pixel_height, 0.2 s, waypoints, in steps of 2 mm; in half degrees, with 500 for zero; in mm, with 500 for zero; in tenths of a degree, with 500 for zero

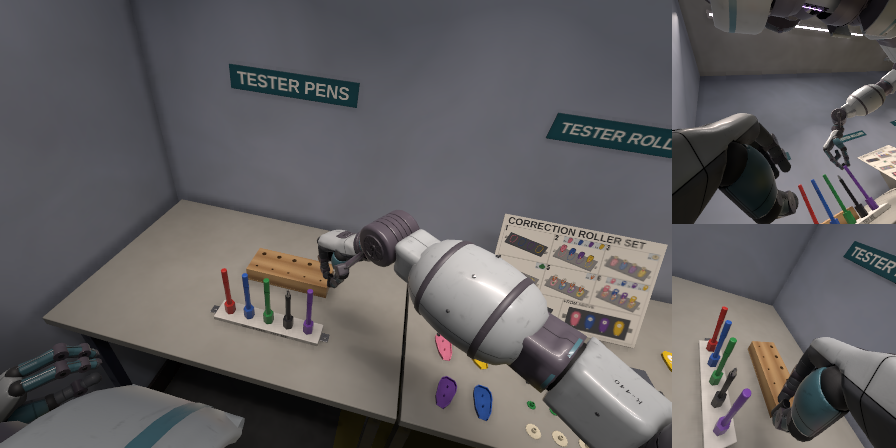R 36 570 548, -5 100 7, -54 -8 84, 0, tips 21 42 153, 24 72 156, 9 54 81. L -418 632 323, 74 26 63, -20 97 -17, 30, tips 22 -33 154, 30 -83 155, 6 -84 154. Base. Camera 1598, 5 60 80, 100 -8 0

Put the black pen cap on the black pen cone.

R311268529499499500499t501509498i501492498m500500498 L088370483500500500501t500500500i500500500m500500500 B500499500
